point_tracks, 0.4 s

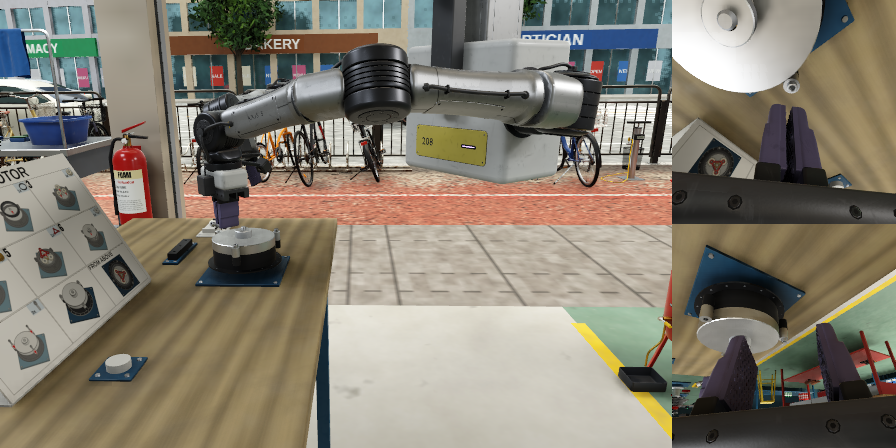R -216 -101 1203, 30 95 -6, 73 -19 65, 51. L -212 -7 992, 1 96 28, 63 21 -75, 3. Base. Camera 399, -1 -96 -27
0: (229.0, 132.3, 1.210)
1: (230.4, 182.4, 1.180)
2: (255.9, 178.3, 1.226)
10: (221.5, 157.9, 0.958)
11: (229.0, 220.5, 0.983)
12: (223.5, 218.1, 1.001)
base: (0.000, 0.000, 0.000)

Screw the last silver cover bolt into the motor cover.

0: (192.4, 129.4, 1.121)
1: (212.1, 177.1, 1.093)
2: (226.6, 173.8, 1.129)
10: (235.8, 146.7, 0.974)
11: (229.7, 208.5, 0.996)
12: (230.8, 206.0, 1.015)
